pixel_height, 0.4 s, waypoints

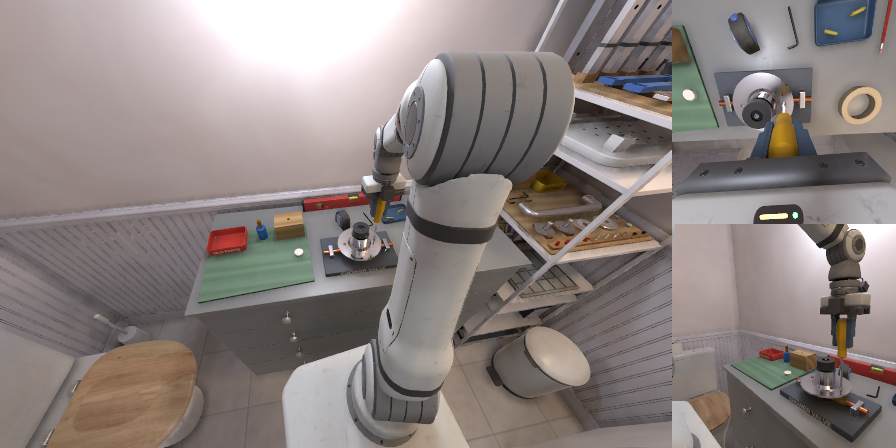R 131 466 523, 0 100 0, 98 0 20, 27. Base. Camera 664, 0 70 71, 100 0 0

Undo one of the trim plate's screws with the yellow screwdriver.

R378212193500554500473 B500500500
